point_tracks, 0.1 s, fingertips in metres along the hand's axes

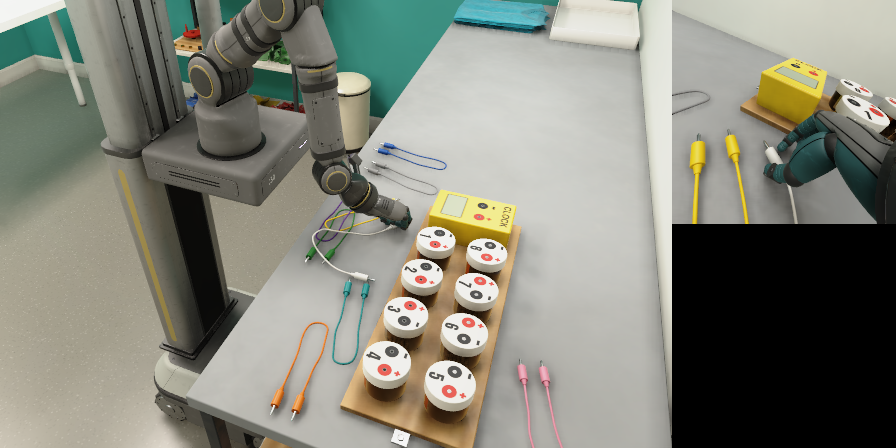R 128 0 1132, 18 42 89, 92 24 -30, 12, tips 13 22 105, 13 57 105, 6 37 58. Base. Camera 730, -1 -78 -63
0: (389.7, 196.6, 1.025)
1: (387.4, 221.1, 1.137)
2: (401.9, 224.6, 1.127)
3 thumb: (0.013, 0.022, 0.105)
4 index: (0.013, 0.057, 0.105)
5 middle: (0.006, 0.037, 0.058)
base: (0.000, 0.000, 0.000)

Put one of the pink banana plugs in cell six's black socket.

0: (389.7, 195.4, 1.024)
1: (387.3, 219.9, 1.135)
2: (402.1, 223.6, 1.125)
3 thumb: (0.013, 0.021, 0.105)
5 middle: (0.006, 0.037, 0.060)
